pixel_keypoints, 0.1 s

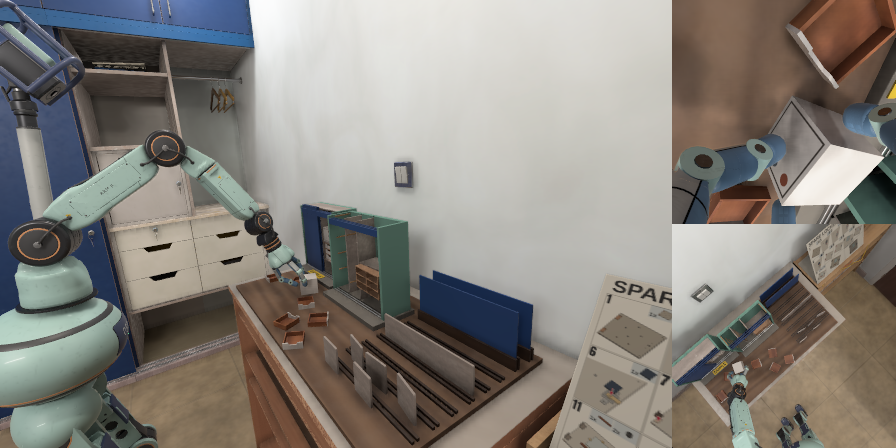R -140 208 1102, 48 84 26, 86 -51 6, 56, tips 0 -7 146, 44 25 147, -44 25 146. Base. Camera 476, -8 -97 -21

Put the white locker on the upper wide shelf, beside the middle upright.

R443548502450598502471579503t500500500i501501501m499501500 B500500500
